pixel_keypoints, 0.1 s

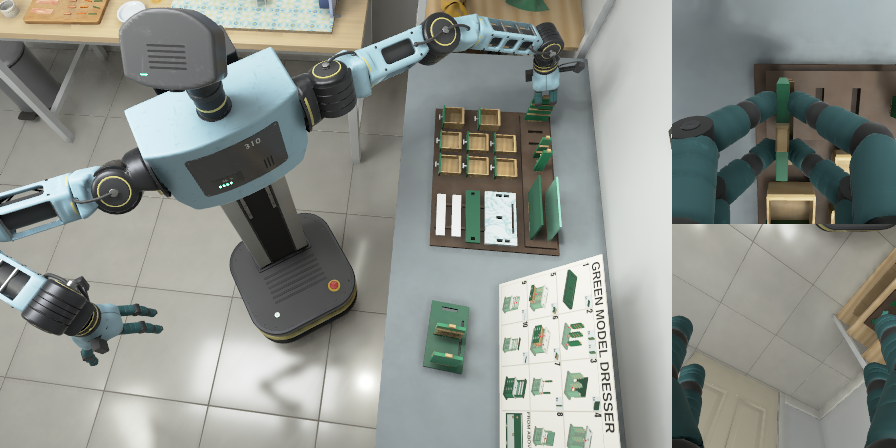R -415 218 952, 7 41 91, 89 -44 13, 112, tips 19 -66 131, 19 66 131, -19 66 131, -19 -66 131. L 586 -350 1374, 35 42 84, -12 91 -40, 2, tips 19 8 130, 19 -10 131, -19 -10 131, -19 8 131. Base. Camera 1261, -7 -41 -91

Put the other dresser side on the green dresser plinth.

R254645500255690500318642500 L710258470710308473709301471t500485493i500523488m500523488r500477487 B500500500
